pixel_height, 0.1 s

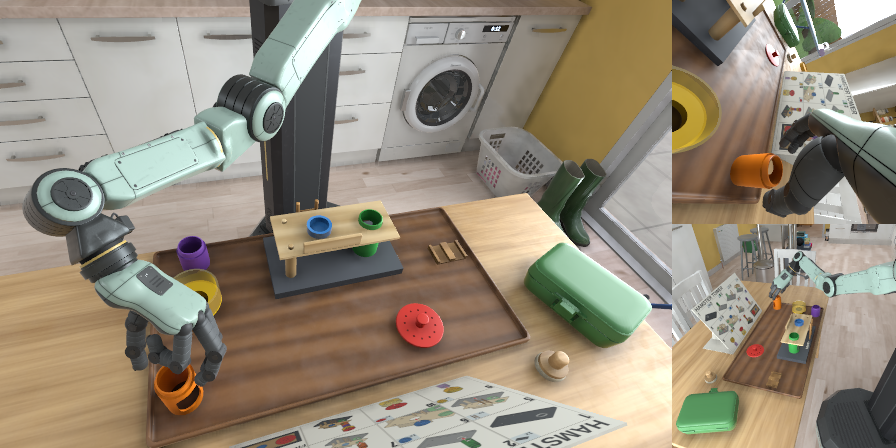R -189 546 214, -5 87 -48, 99 0 -11, 74, tips 20 9 148, 31 102 150, 9 103 150, -13 49 80. Base. Camera 659, 6 73 68, 100 -9 0

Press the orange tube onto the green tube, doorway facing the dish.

R174371095500500500499t500502500i500500500m500499500r500500500 B500500500
